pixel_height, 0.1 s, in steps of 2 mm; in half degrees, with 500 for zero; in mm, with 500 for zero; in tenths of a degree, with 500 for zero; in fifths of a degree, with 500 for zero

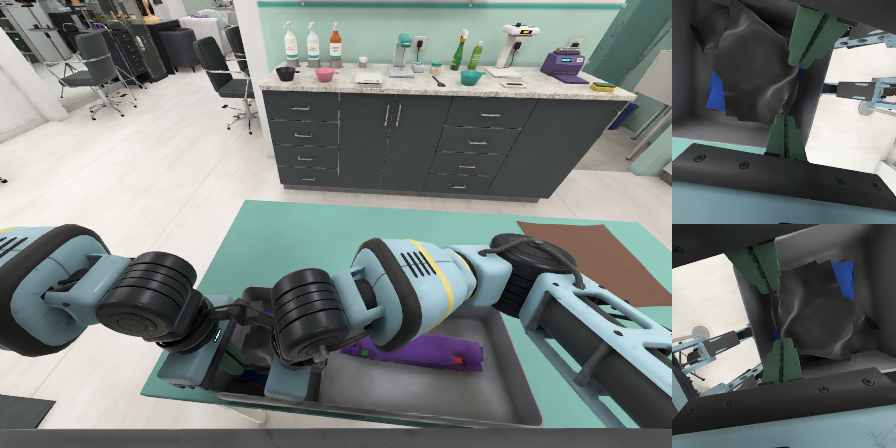R -81 446 100, -25 97 -4, 11 7 99, 2. L -165 448 110, 18 98 -10, -11 -8 -99, 2. Base. Head 0 46. Camera 1346, 0 72 70, 100 0 0

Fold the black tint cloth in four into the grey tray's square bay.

R285352468504499499501 L234346467504500500501
